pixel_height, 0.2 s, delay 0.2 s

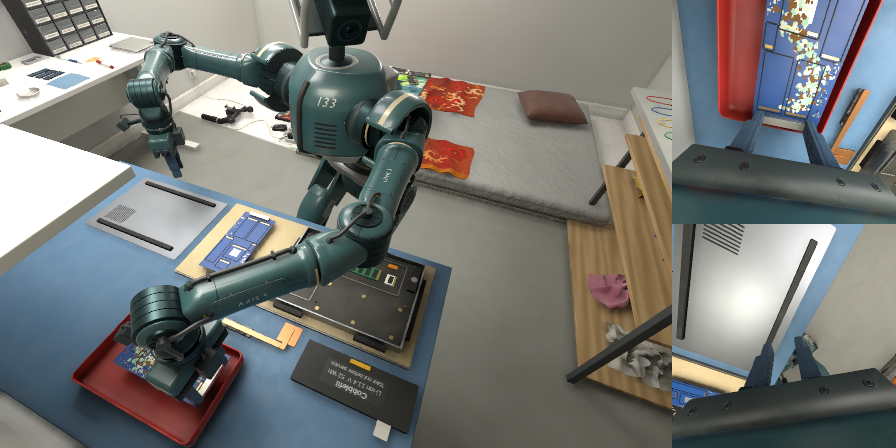R -428 546 717, 0 100 -1, -24 1 97, 30. L -213 582 190, 1 100 -2, 40 1 92, 55. Base. Camera 637, 0 73 69, 100 0 0

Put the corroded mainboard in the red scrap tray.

R177168091 L213380024501499500491 B500500500
